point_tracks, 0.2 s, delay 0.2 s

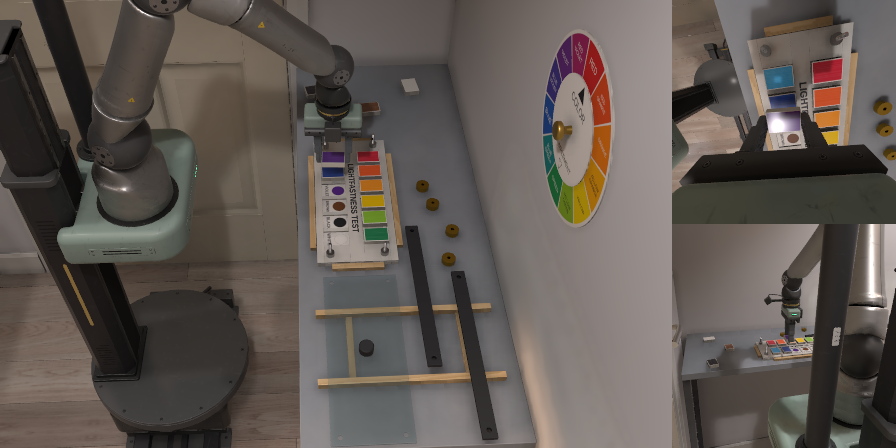R -6 -140 1481, 0 65 76, 100 1 -1, 47. Base. Camera 1103, 0 -66 -75
0: (332.2, 109.4, 1.391)
1: (316.0, 154.4, 1.482)
2: (348.6, 154.8, 1.481)
base: (0.000, 0.000, 0.000)

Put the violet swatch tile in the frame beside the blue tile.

0: (332.9, 134.8, 1.395)
1: (319.1, 179.0, 1.484)
2: (346.7, 178.2, 1.486)
